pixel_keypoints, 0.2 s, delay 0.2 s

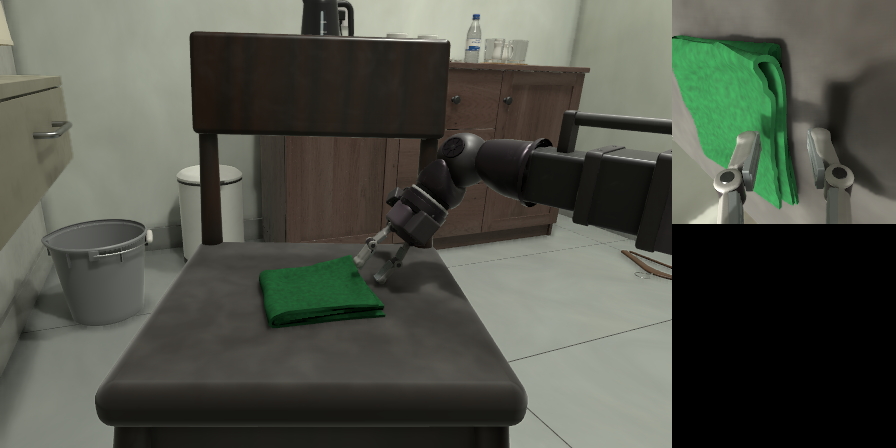R 51 62 639, -63 77 11, 74 55 39, 30. Camera 755, 3 -95 -32

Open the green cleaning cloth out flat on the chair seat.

R590468501
